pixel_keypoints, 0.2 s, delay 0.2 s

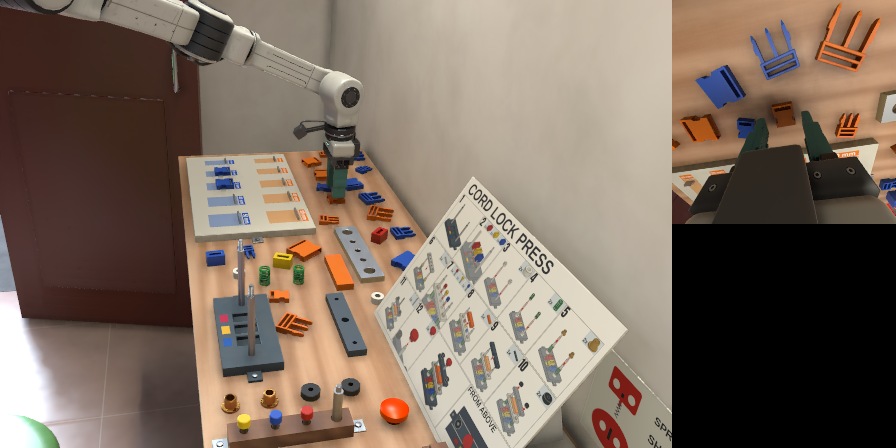R 0 -85 1523, -6 88 47, 23 47 -85, 49. Base. Camera 681, 6 -88 -47

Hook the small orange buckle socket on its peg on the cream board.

R502376502495438502502457502 B500500500
